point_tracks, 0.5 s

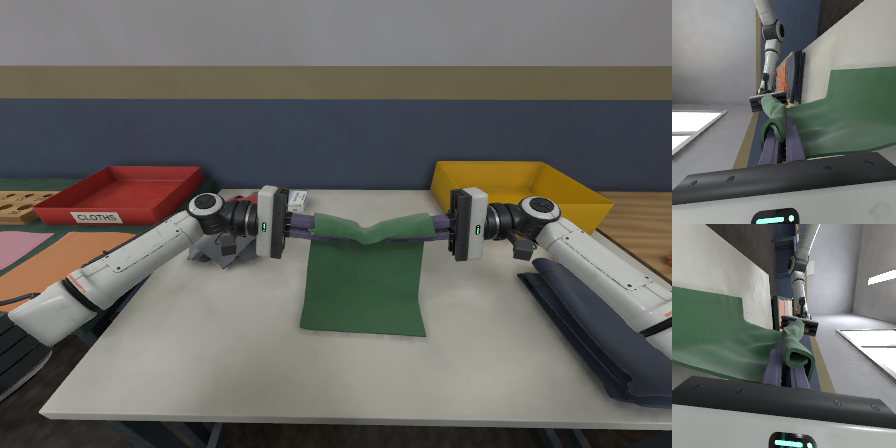R 103 17 483, -99 11 11, -14 -91 -40, 8. L 20 16 485, 99 13 7, -15 90 40, 6. Base. Head 0 36. Camera 462, 0 -81 -58
0: (453.3, 225.0, 0.470)
1: (389.0, 238.1, 0.489)
2: (388.2, 225.3, 0.478)
10: (283.1, 223.0, 0.476)
11: (344.3, 237.4, 0.490)
12: (346.6, 225.2, 0.479)
base: (0.000, 0.000, 0.000)
head: (0.001, 0.621)

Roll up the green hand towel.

0: (453.4, 225.0, 0.470)
1: (389.1, 238.3, 0.489)
2: (388.2, 225.2, 0.478)
10: (283.1, 222.5, 0.476)
11: (344.3, 236.9, 0.489)
12: (346.6, 225.1, 0.479)
head: (0.000, 0.621)
